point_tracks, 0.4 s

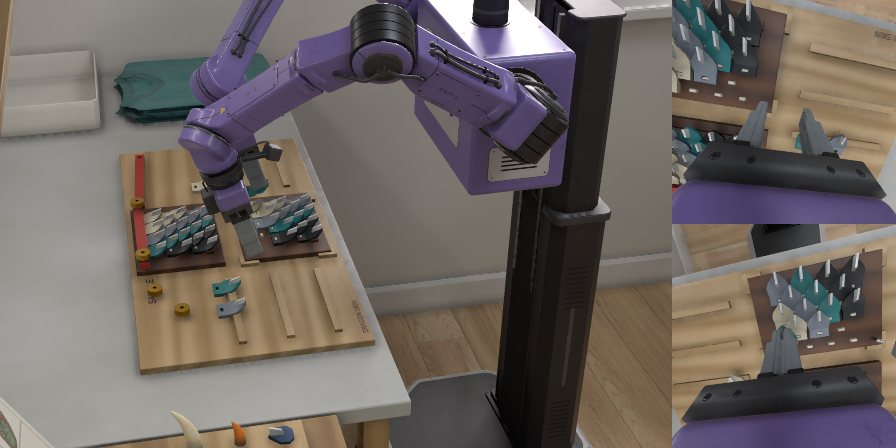R -142 -78 2022, 28 79 55, 21 51 -84, 3. L -143 26 1867, 28 79 54, 21 50 -84, 46. Base. Camera 1044, 0 -86 -51
0: (234.4, 124.1, 1.957)
1: (255.6, 176.7, 2.031)
2: (257.4, 182.6, 2.013)
10: (225.3, 179.9, 1.802)
11: (252.4, 248.7, 1.840)
12: (246.7, 228.2, 1.895)
base: (0.000, 0.000, 0.000)

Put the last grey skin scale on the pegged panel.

0: (246.2, 151.2, 1.893)
1: (267.7, 205.1, 1.966)
2: (269.5, 210.8, 1.949)
10: (208.4, 214.5, 1.717)
11: (237.1, 286.1, 1.753)
12: (231.6, 263.7, 1.809)
